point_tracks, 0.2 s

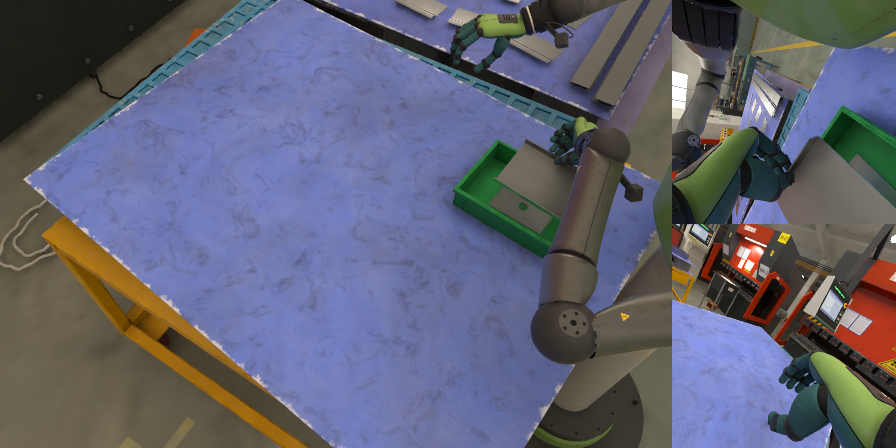R 293 -358 1272, -45 56 70, -89 -29 -35, 41, tips 15 19 124, 21 75 125, 4 75 125, -12 76 122, -28 78 109. L 466 -136 1184, -35 21 91, -69 60 -41, 0, tips 16 -40 124, 21 -53 126, 4 -50 123, -12 -44 119, -28 -50 109. Camera 1995, -1 -56 -83
0: (502.7, 17.7, 1.189)
1: (478.4, 66.7, 1.283)
2: (456.0, 56.0, 1.261)
3: (0.015, 0.019, 0.124)
4: (0.021, 0.075, 0.125)
5: (0.004, 0.075, 0.125)
6: (-0.012, 0.076, 0.122)
7: (-0.028, 0.078, 0.109)
10: (606.4, 137.2, 1.075)
11: (558.2, 160.0, 1.180)
12: (563.3, 154.6, 1.188)
13: (0.016, -0.040, 0.124)
14: (0.021, -0.053, 0.126)
15: (0.004, -0.050, 0.123)
16: (-0.012, -0.044, 0.119)
17: (-0.028, -0.050, 0.109)

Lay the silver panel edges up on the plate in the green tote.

0: (502.8, 17.7, 1.189)
1: (478.5, 66.7, 1.283)
2: (456.0, 56.0, 1.261)
3: (0.015, 0.018, 0.124)
5: (0.004, 0.075, 0.126)
10: (605.1, 137.4, 1.079)
11: (557.0, 160.2, 1.184)
12: (562.2, 154.8, 1.192)
13: (0.015, -0.071, 0.107)
14: (0.019, -0.030, 0.114)
15: (0.004, -0.046, 0.121)
